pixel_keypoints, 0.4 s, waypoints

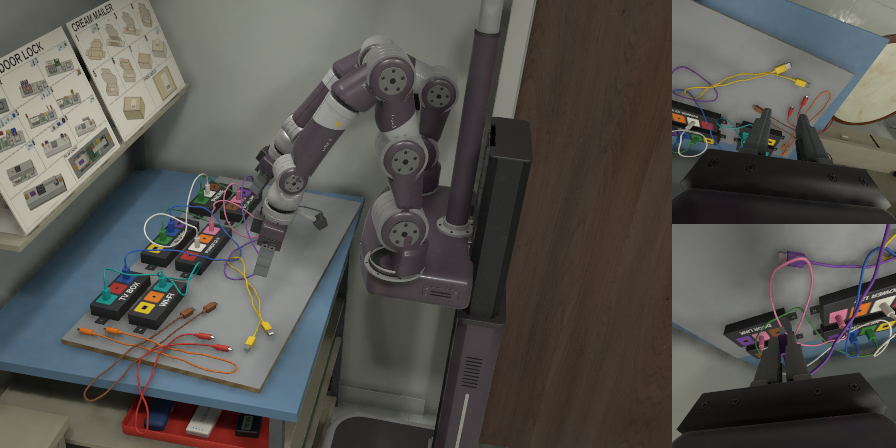R -211 -99 1982, -51 62 59, -40 44 -81, 12. L -153 85 1553, -29 81 50, -9 50 -86, 36. Base. Camera 1074, 6 -86 -51

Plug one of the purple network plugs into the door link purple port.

R431390505419426512412429518 L441489500 B500500500
